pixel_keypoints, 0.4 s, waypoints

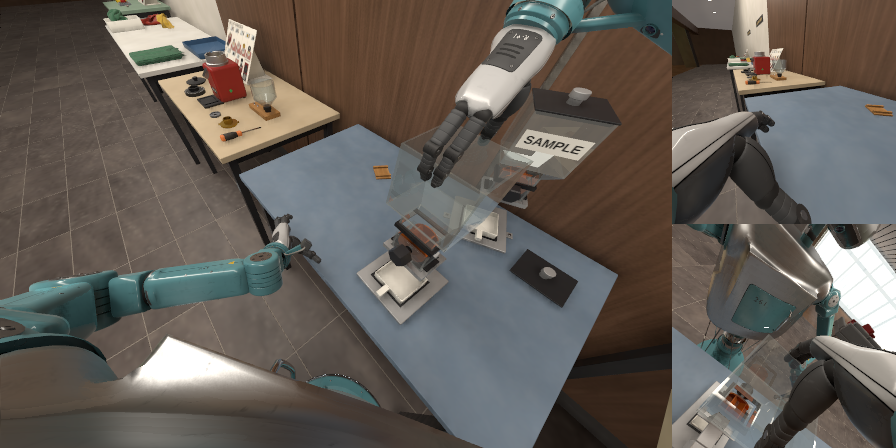R 174 -89 311, 3 60 80, -81 49 -33, 96, tips 7 -19 120, 22 104 122, 4 104 123. L -87 41 645, 53 15 84, 56 68 -47, 96, tips 15 36 106, 21 -130 107, 4 -130 108. Base. Camera 588, 0 -62 -78

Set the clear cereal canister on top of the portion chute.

R662283568639397543592444553t499522505i500480503m500481500 L438513500t500500500i500500500m501500500 B500500500
